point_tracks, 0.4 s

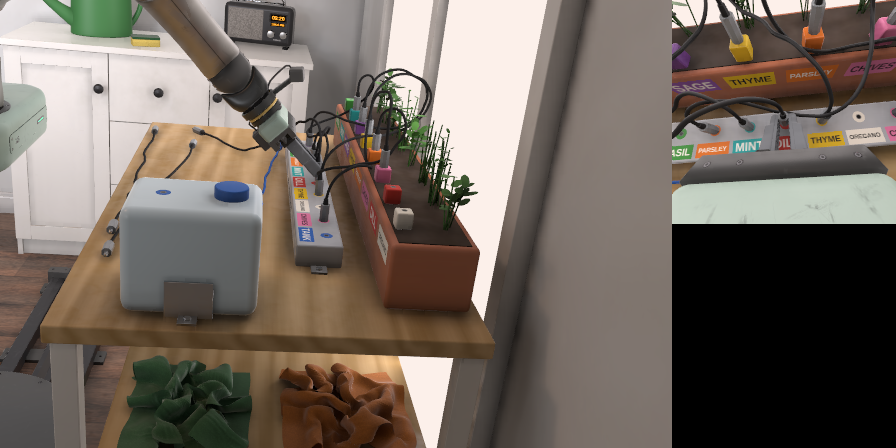R -42 -106 1324, 63 70 34, 7 38 -92, 13. Base. Camera 470, 10 -92 -37
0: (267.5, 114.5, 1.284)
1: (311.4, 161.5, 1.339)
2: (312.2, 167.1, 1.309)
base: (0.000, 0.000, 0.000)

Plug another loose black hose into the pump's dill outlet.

0: (267.4, 122.5, 1.288)
1: (311.2, 170.2, 1.338)
2: (311.7, 173.8, 1.320)
